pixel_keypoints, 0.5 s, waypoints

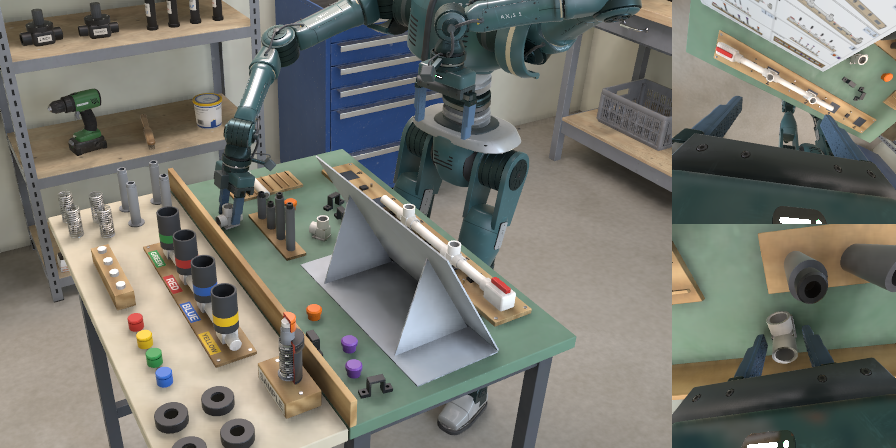R -258 -23 1890, -17 90 41, 59 43 -68, 50. L 216 -204 1589, -1 85 52, -69 -38 61, 110. Base. Camera 997, 1 -85 -52

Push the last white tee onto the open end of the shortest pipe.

R399417500390481493397488508 L609265500
